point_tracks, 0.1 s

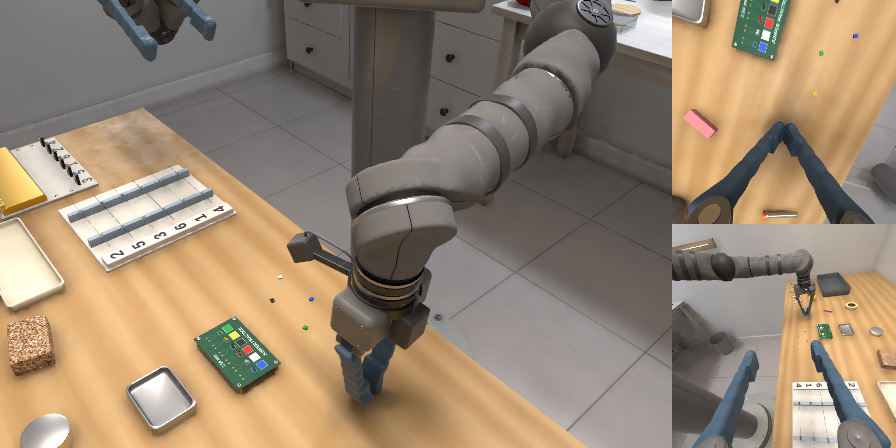R -218 -259 829, 66 72 -20, -68 46 -58, 83. L 31 177 663, -9 76 65, 66 -44 61, 0. Camera 568, -1 -80 -61
0: (125.4, -20.6, 0.853)
1: (206.7, 24.9, 0.858)
2: (144.9, 45.6, 0.799)
10: (377.9, 311.8, 0.585)
11: (368.6, 378.3, 0.669)
12: (357.1, 389.2, 0.657)

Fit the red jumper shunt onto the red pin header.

0: (141.1, 12.7, 0.840)
1: (221.5, 59.7, 0.843)
2: (163.3, 81.7, 0.787)
10: (402.0, 297.8, 0.596)
11: (371.1, 367.9, 0.674)
12: (362.2, 378.3, 0.659)
